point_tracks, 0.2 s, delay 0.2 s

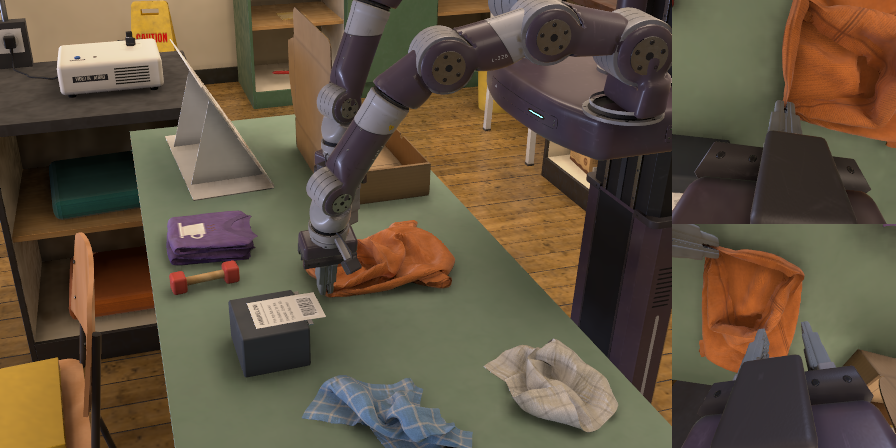R 9 -21 1576, 2 88 47, -68 -33 65, 48. L -20 110 1482, -5 73 68, 96 -15 23, 3. Base. Camera 815, -1 -89 -47
0: (339.0, 154.9, 1.520)
1: (352.0, 217.8, 1.554)
2: (327.9, 206.4, 1.599)
10: (327.2, 235.8, 1.401)
11: (330.2, 282.5, 1.484)
12: (318.1, 284.6, 1.479)
base: (0.000, 0.000, 0.000)

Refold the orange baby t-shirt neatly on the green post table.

0: (337.7, 161.9, 1.515)
1: (347.2, 225.6, 1.547)
2: (330.8, 212.4, 1.596)
10: (328.3, 238.4, 1.396)
11: (330.1, 283.0, 1.483)
12: (318.5, 284.9, 1.478)
